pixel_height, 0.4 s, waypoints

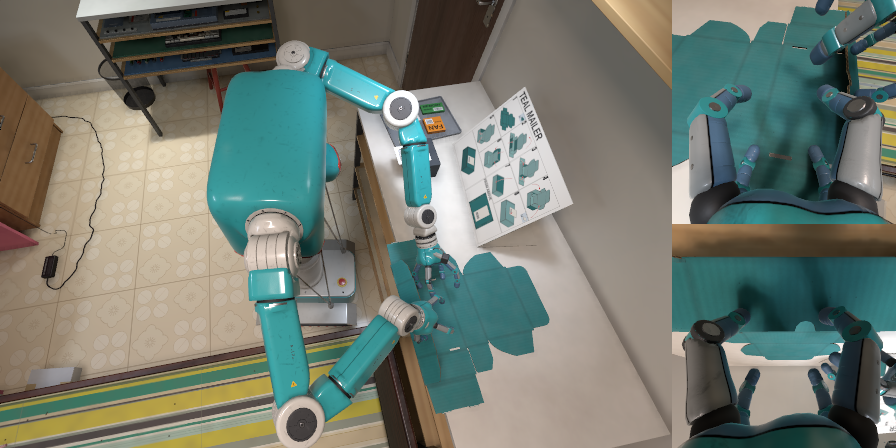R 253 944 194, 58 81 12, 42 -42 80, 93, tips 0 -54 123, 55 0 123, 0 53 123, -53 0 123. L 287 971 299, 29 61 -74, -50 -56 -66, 92, tips 0 53 123, 53 0 123, 0 -52 123, -53 0 123. Base. Camera 1014, -1 89 46, 100 1 0

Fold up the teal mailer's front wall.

R434318067500500500497t500503501i494500500m500500500r500500500 L435285031500500500509t500500501i501500500m500491500r492500501 B500500500
